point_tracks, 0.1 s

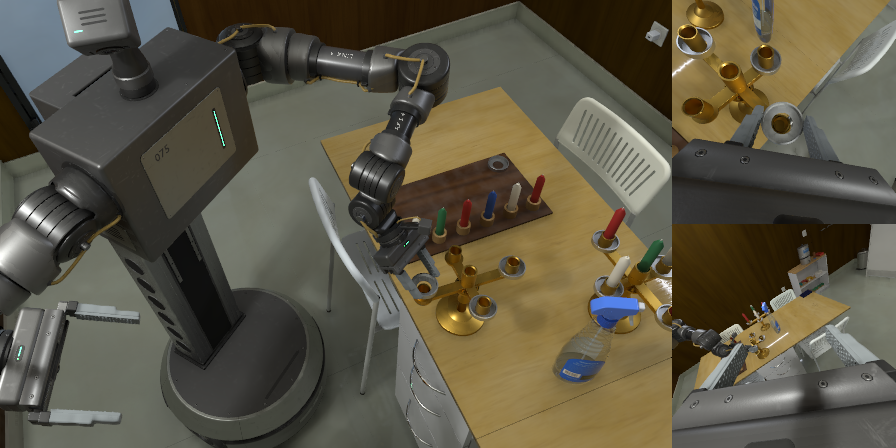R -260 171 672, 97 13 21, -1 87 -49, 110. L 185 122 1161, 55 77 33, -62 64 -45, 56. Camera 1195, -6 -62 -78
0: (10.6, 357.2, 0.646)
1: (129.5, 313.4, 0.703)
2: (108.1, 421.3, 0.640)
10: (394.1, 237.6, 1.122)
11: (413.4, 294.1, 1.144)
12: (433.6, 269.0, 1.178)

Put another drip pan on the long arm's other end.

0: (10.6, 356.9, 0.647)
1: (129.5, 313.2, 0.703)
2: (108.0, 421.1, 0.640)
10: (394.0, 238.3, 1.123)
11: (414.7, 293.0, 1.148)
12: (432.3, 271.2, 1.178)
